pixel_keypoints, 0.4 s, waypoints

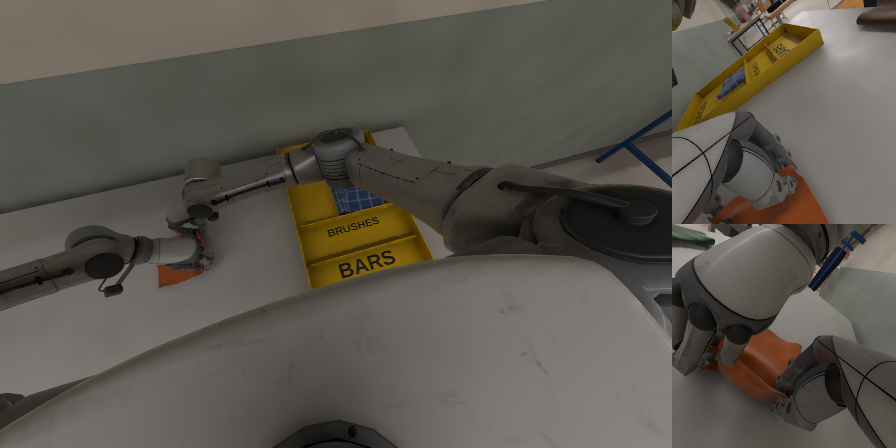R -426 25 696, -5 45 89, -94 28 -19, 0, tips 18 45 133, 25 61 135, 7 59 134, -11 46 60. L -389 122 649, -5 45 89, -94 28 -19, 1, tips 17 -42 133, 25 -60 134, 7 -59 135, -12 -46 60. Base. Camera 1461, 0 -44 -90

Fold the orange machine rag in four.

R331476460360505467354508467t500512495i499493497m500494498r500500500 L333536458358559467363556464t501487495i499506498m499507497r500500500
